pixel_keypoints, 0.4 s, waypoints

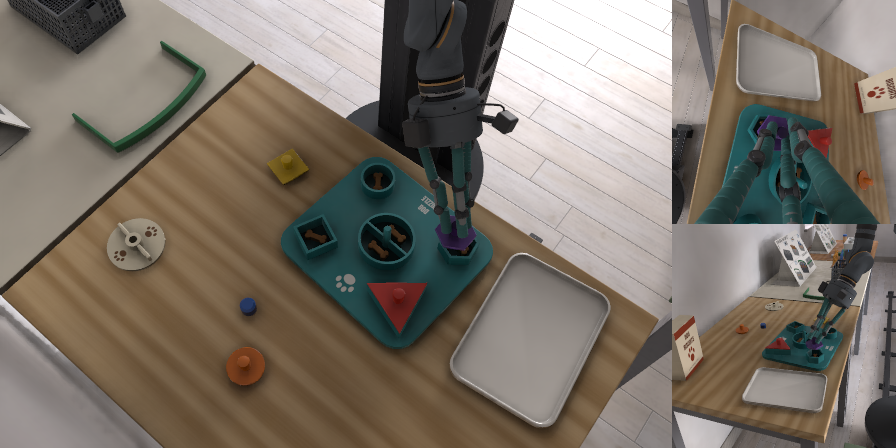R 185 1 1015, 18 91 37, 17 34 -92, 20. Camera 996, -2 -47 -88

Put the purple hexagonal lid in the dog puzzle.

R612395502624500495630506513
